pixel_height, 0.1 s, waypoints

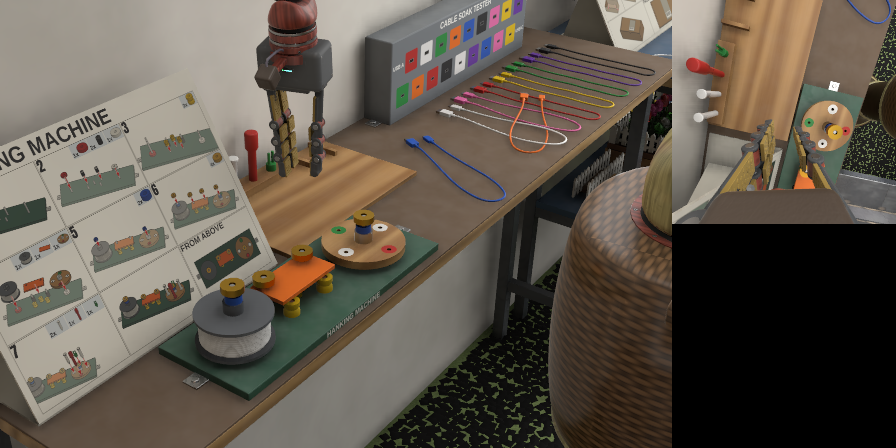R -50 627 1253, 4 100 7, 93 -1 -36, 29. Base. Camera 761, 0 51 86, 100 0 0

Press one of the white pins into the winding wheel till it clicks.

R273149137506447500500 B500500501
